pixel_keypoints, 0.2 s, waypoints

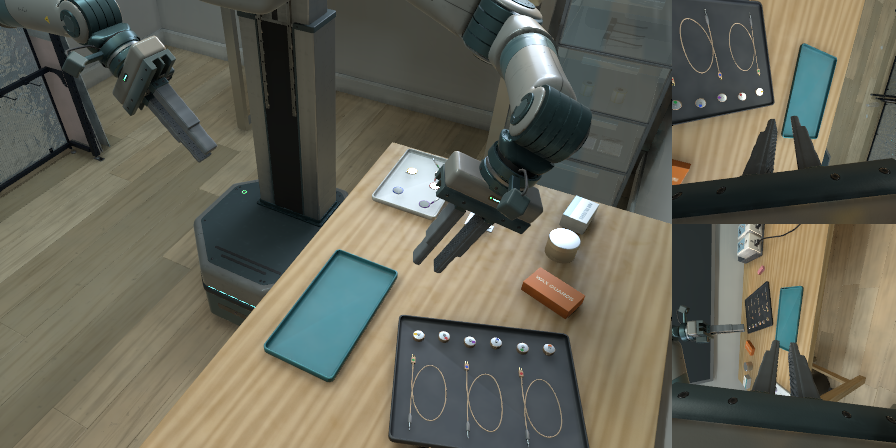R -205 -116 871, 64 77 8, -52 36 77, 15. L 136 49 812, -41 63 66, -90 -37 -21, 23. Camera 721, 0 -74 -67

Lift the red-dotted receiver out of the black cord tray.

R341332521397394490394415490 L629495481597584494627588482
